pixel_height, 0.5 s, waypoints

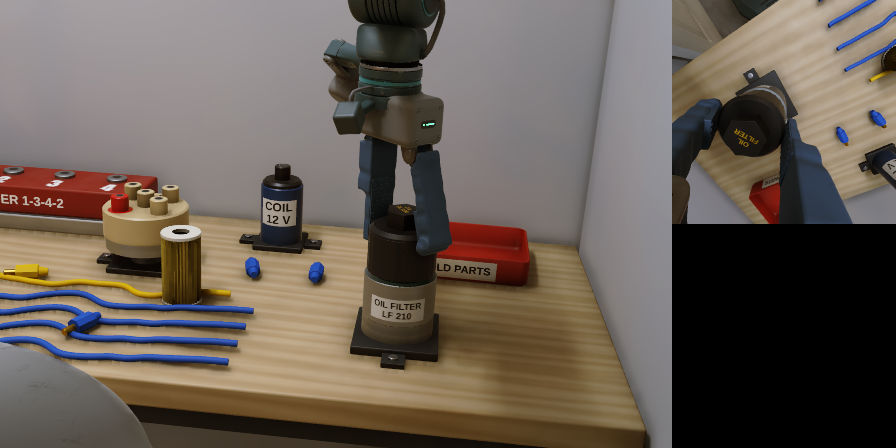R 62 316 893, 0 100 -1, -61 1 79, 71. Camera 429, 1 33 94, 100 -4 0

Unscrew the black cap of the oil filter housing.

R370236114500383502490
